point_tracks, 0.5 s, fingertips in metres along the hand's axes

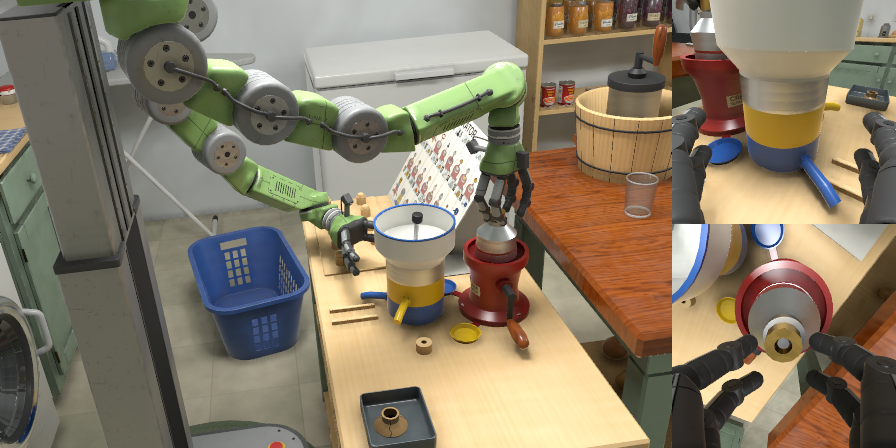R 334 -23 1352, 11 91 41, 77 -34 54, 43, tips 18 -29 147, 18 29 147, -18 27 147, -18 -27 146. L 99 62 1512, 61 42 -67, -79 33 -51, 126, tips 18 74 146, 18 -74 147, -18 -74 146, -18 74 147. Base. Camera 856, -7 -89 -46
0: (503.1, 154.1, 1.303)
1: (493.2, 216.7, 1.335)
2: (513.3, 206.3, 1.369)
3 thumb: (0.018, -0.029, 0.147)
4 index: (0.018, 0.029, 0.147)
5 middle: (-0.018, 0.027, 0.147)
6 ring: (-0.018, -0.027, 0.146)
10: (346.1, 228.2, 1.593)
11: (354.2, 262.9, 1.475)
12: (404.1, 239.7, 1.550)
13 thumb: (0.018, 0.074, 0.146)
14 index: (0.018, -0.074, 0.147)
15 middle: (-0.018, -0.074, 0.146)
16 ring: (-0.018, 0.074, 0.147)
base: (0.000, 0.000, 0.000)

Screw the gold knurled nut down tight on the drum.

0: (503.1, 152.1, 1.313)
1: (512.0, 213.7, 1.341)
2: (496.6, 201.3, 1.395)
3 thumb: (0.018, -0.030, 0.147)
5 middle: (-0.018, 0.028, 0.147)
6 ring: (-0.018, -0.029, 0.146)
10: (346.0, 228.2, 1.593)
11: (354.1, 263.0, 1.474)
12: (404.1, 239.8, 1.550)
14 index: (0.018, -0.074, 0.146)
16 ring: (-0.018, 0.074, 0.146)
